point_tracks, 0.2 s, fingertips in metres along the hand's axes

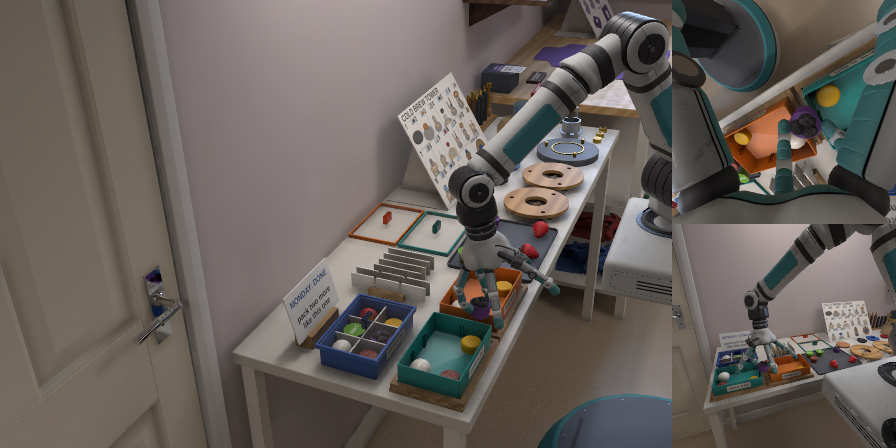R 327 149 1546, 28 87 40, -86 5 51, 120, tips 0 -119 127, 112 -36 129, 35 49 147, -15 21 156, -112 -36 129. Base. Camera 988, -6 -88 -47
0: (484.1, 245.4, 1.497)
1: (530.4, 296.3, 1.510)
2: (463.7, 296.2, 1.581)
3 thumb: (0.000, -0.119, 0.127)
4 index: (0.112, -0.036, 0.129)
5 middle: (0.035, 0.049, 0.147)
6 ring: (-0.015, 0.021, 0.156)
7 little: (-0.112, -0.036, 0.129)
base: (0.000, 0.000, 0.000)

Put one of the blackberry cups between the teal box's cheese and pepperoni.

0: (473.5, 261.4, 1.451)
1: (520.9, 313.0, 1.467)
2: (453.1, 313.4, 1.533)
5 middle: (0.032, 0.047, 0.147)
6 ring: (-0.012, 0.022, 0.155)
7 little: (-0.112, -0.036, 0.130)
